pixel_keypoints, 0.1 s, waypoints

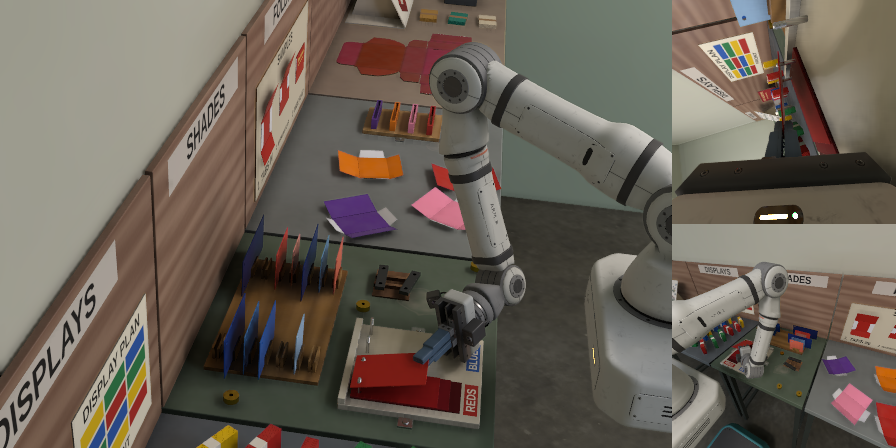R 140 218 1614, -65 51 -56, 19 83 53, 2. Base. Camera 1067, 5 -86 -51

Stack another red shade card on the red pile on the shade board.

R628638500584689498587712502 B500500500
